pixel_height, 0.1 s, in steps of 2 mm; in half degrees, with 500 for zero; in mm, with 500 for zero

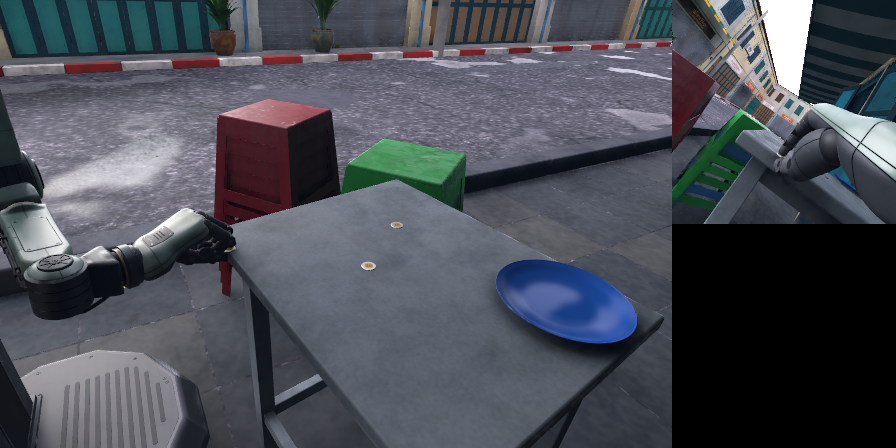R -196 423 630, 51 68 52, 47 -73 49, 0, tips 20 48 149, 21 76 151, 8 53 90, -13 48 80. Camera 1124, 1 50 87, 100 -3 0

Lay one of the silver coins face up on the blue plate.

R222250351500500500501t500505498i501490498m500500498r500500497
